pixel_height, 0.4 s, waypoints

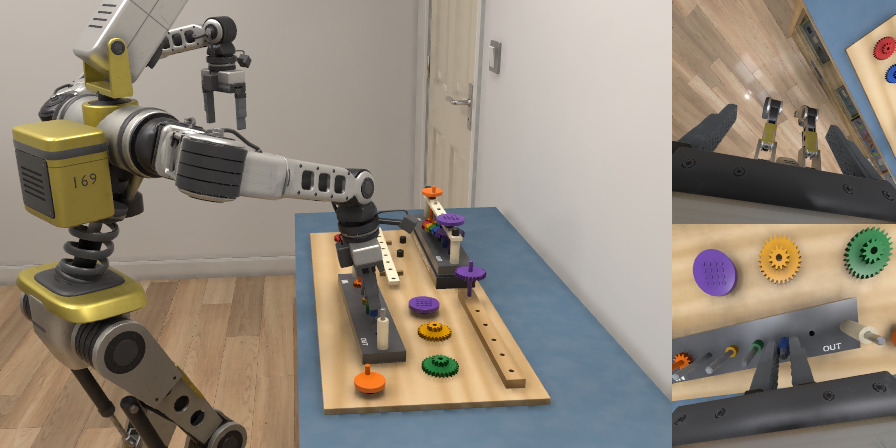R 58 530 1119, 17 98 2, 12 0 -99, 15. L -267 320 1670, 0 100 0, 70 0 -71, 110. Base. Camera 610, 0 33 94, 100 1 0

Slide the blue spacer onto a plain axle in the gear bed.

R373307064500500500485 L225120290 B500500500
